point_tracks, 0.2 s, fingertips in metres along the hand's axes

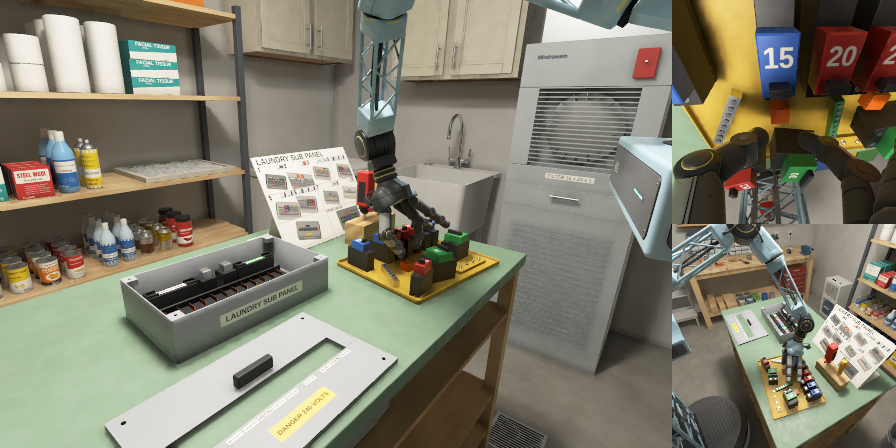R 187 54 987, 32 94 8, 78 -31 54, 34, tips 0 -30 175, 30 125 156, 0 27 178, -30 125 156. Camera 424, 1 -95 -31
0: (392.7, 200.0, 0.977)
1: (399.9, 247.4, 0.972)
2: (413.9, 240.4, 1.001)
3 thumb: (0.000, -0.030, 0.175)
4 index: (0.030, 0.125, 0.156)
5 middle: (0.000, 0.027, 0.178)
6 ring: (-0.030, 0.125, 0.156)

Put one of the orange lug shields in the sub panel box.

0: (391.6, 210.3, 0.984)
1: (399.1, 257.4, 0.979)
2: (412.7, 250.0, 1.010)
4 index: (0.030, 0.125, 0.157)
5 middle: (0.000, 0.027, 0.177)
6 ring: (-0.030, 0.125, 0.157)
